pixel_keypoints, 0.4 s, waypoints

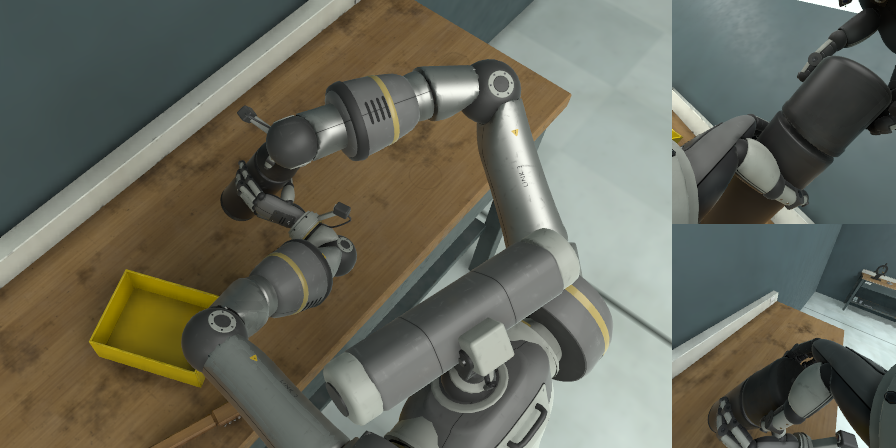R -87 -126 1238, -42 32 85, 59 -62 53, 69, tips 9 -1 104, 21 78 105, 6 82 105, -10 80 102, -23 75 91. L -127 -99 1323, -26 -86 44, 88 -3 47, 66, tips 11 0 105, 18 -82 106, 3 -76 107, -11 -78 103, -24 -80 90. Camera 1288, 2 -52 -85

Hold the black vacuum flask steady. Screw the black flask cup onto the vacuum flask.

R475338500427410497466363502t505478494i500522493m498521496r499519495l496519490 L445501500446414497409415501t507464498i501511502m501512497r500505500l501501501
